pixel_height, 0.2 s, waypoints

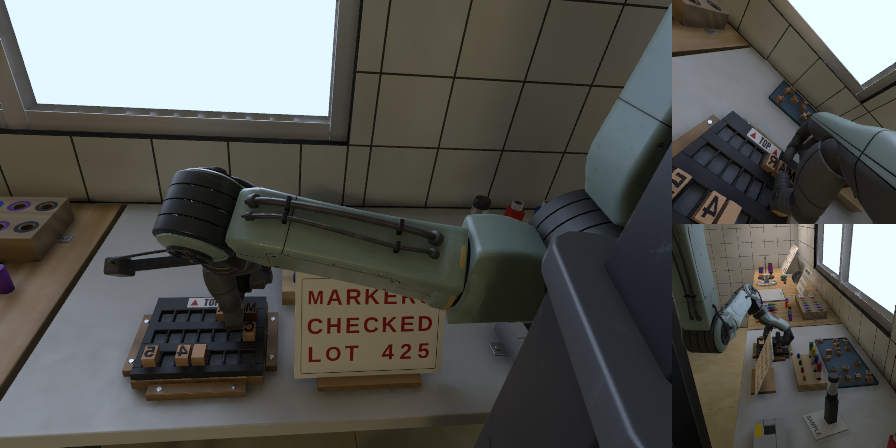R -105 431 431, 12 99 -1, -7 2 100, 9, tips 22 36 129, 24 75 131, 8 54 76, -13 51 68. Base. Camera 470, 4 54 84, 100 -8 0

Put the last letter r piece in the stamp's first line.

R240307040500500500501t500499500i500501500m500499506r500498509 B500500500
